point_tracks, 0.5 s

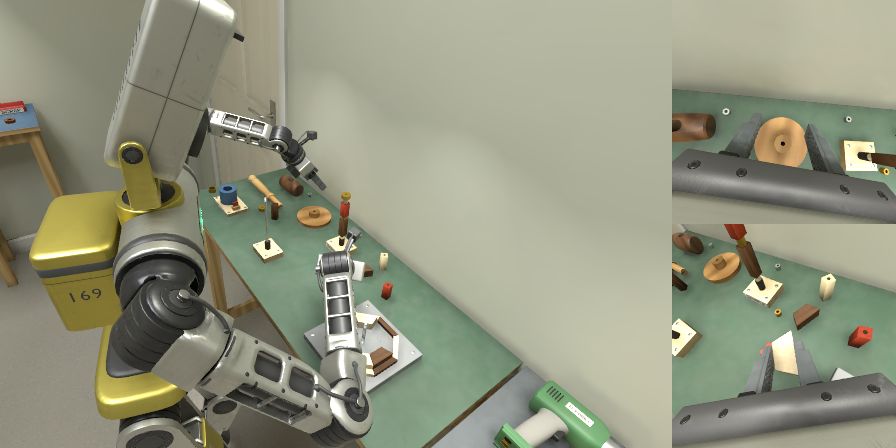R 20 120 1015, 9 15 98, 98 17 -11, 27. L -60 -139 1280, 48 50 72, 47 55 -69, 58. Base. Camera 780, 7 -81 -59
0: (338.9, 267.3, 0.897)
1: (333.7, 267.6, 1.018)
2: (351.4, 270.9, 1.012)
10: (296.2, 157.4, 1.193)
11: (322.0, 185.9, 1.253)
12: (311.5, 174.7, 1.307)
base: (0.000, 0.000, 0.000)

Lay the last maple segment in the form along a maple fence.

0: (370.8, 297.9, 0.816)
1: (362.6, 295.1, 0.935)
2: (377.0, 297.7, 0.932)
10: (296.3, 157.4, 1.193)
11: (322.0, 185.9, 1.252)
12: (311.5, 174.6, 1.306)
